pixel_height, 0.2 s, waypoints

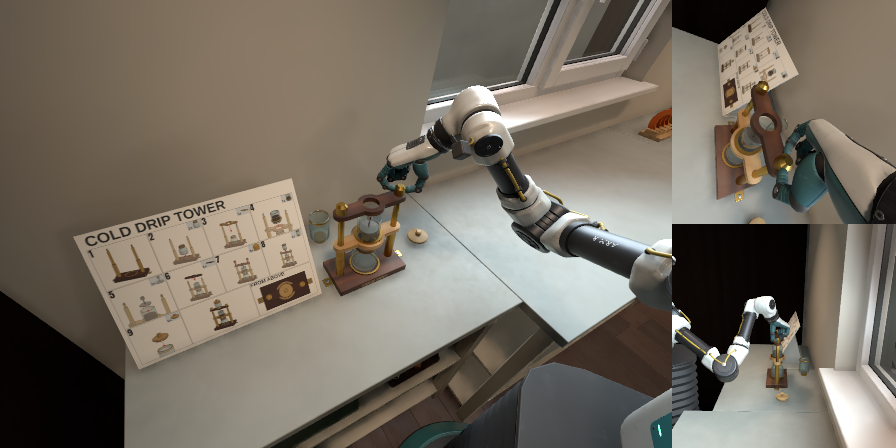R 149 424 550, -1 100 0, -97 -1 26, 11, tips 15 29 107, 19 63 108, 6 45 63, -10 43 56, -22 42 51. Base. Camera 662, 1 69 72, 100 -1 0

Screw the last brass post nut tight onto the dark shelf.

R398191238500501500504t499496501i500503500m500499500r500500500l500500500 B500500500
